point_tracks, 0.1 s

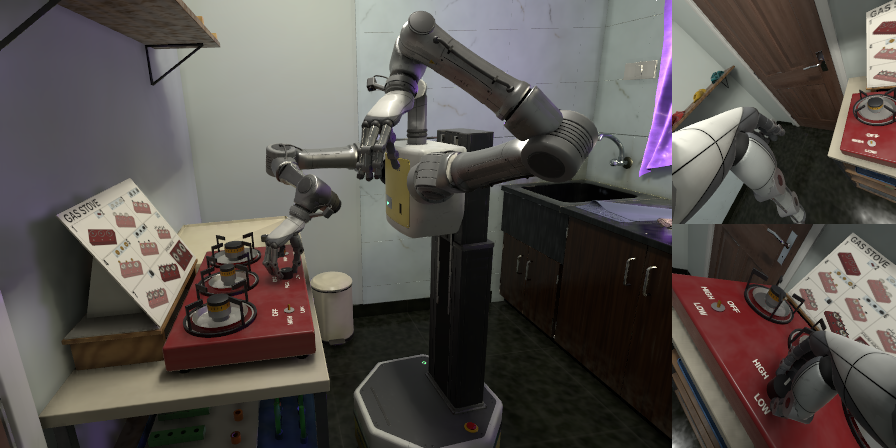R -137 129 1129, 4 96 28, -85 19 -50, 31, tips 14 25 134, 25 71 135, 7 72 136, -11 43 69. L 86 -112 816, 4 96 29, 53 -26 81, 104, tips 9 10 133, 25 -112 135, 6 -113 135, -11 -113 131. Base. Camera 535, -4 -96 -28
0: (281.3, 228.2, 1.094)
1: (293.1, 267.8, 1.141)
2: (276.3, 272.3, 1.116)
3: (0.014, 0.025, 0.134)
4: (0.025, 0.071, 0.135)
5: (0.007, 0.072, 0.136)
6: (-0.011, 0.043, 0.069)
10: (378.0, 103.3, 0.781)
11: (391.8, 162.0, 0.866)
12: (363.7, 171.5, 0.766)
13: (0.009, 0.010, 0.133)
14: (0.025, -0.112, 0.135)
15: (0.006, -0.113, 0.135)
16: (-0.011, -0.113, 0.131)
base: (0.000, 0.000, 0.000)

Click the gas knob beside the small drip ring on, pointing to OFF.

0: (280.9, 226.2, 1.092)
1: (290.4, 266.7, 1.135)
2: (278.5, 269.8, 1.117)
3: (0.015, 0.029, 0.133)
4: (0.025, 0.068, 0.135)
5: (0.007, 0.068, 0.135)
6: (-0.011, 0.044, 0.066)
